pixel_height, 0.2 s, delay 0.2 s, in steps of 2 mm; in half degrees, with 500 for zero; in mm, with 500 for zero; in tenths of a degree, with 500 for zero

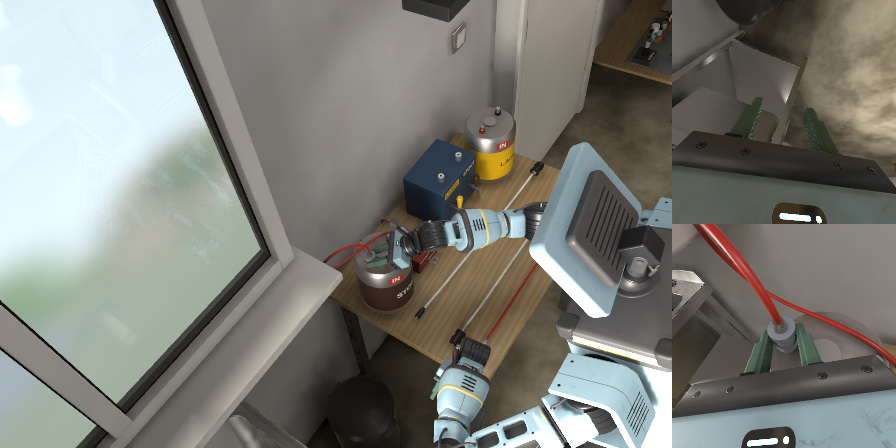R -128 1482 1042, -86 51 11, 12 0 99, 31. L 38 1676 674, -39 89 -23, 79 20 -58, 56. Base. Camera 2525, -12 78 62, 99 16 0

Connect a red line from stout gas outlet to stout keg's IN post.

R371256523500500501518 L444401425500500500500 B500500500
